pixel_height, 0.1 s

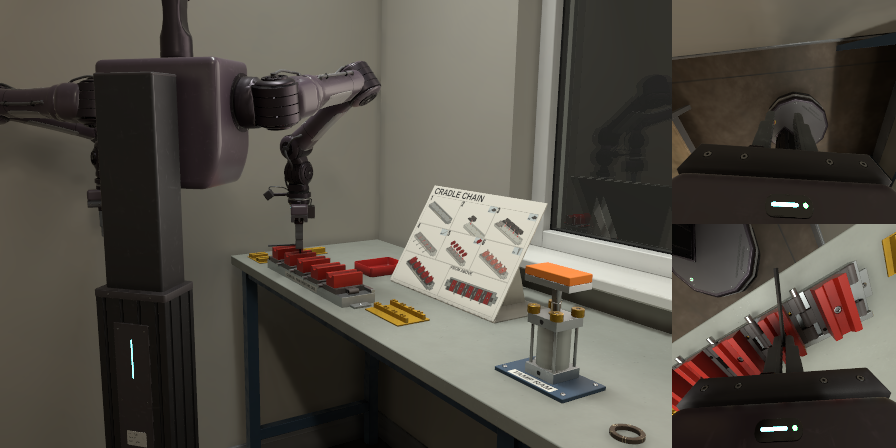R -106 374 1791, 0 100 0, -7 0 100, 4. L -635 330 1752, 0 100 0, 95 0 31, 26. Base. Camera 471, 0 17 98, 100 0 0

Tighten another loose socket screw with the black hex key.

R298243098500482500496 L110231141 B500500500
